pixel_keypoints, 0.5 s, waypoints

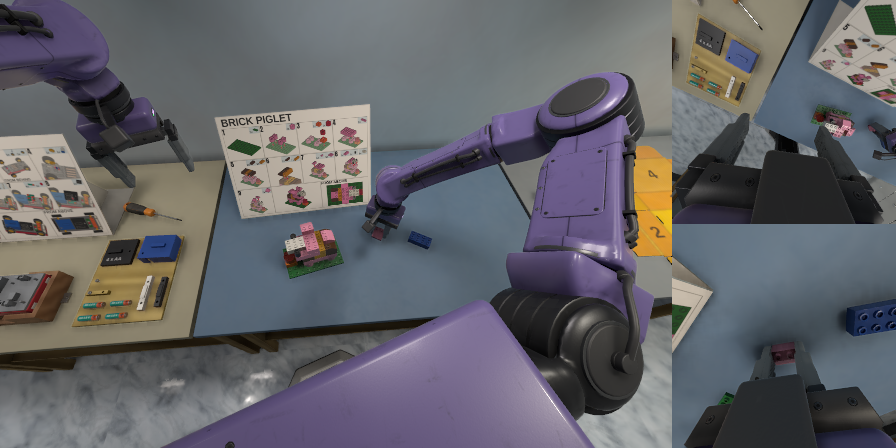R 132 19 788, -1 54 84, 89 38 -24, 30. L -329 -100 486, 0 54 84, 92 -32 21, 94. Base. Camera 695, 0 -54 -84

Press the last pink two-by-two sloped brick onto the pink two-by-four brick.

R546453404536492412542496421 L278332500 B500500500
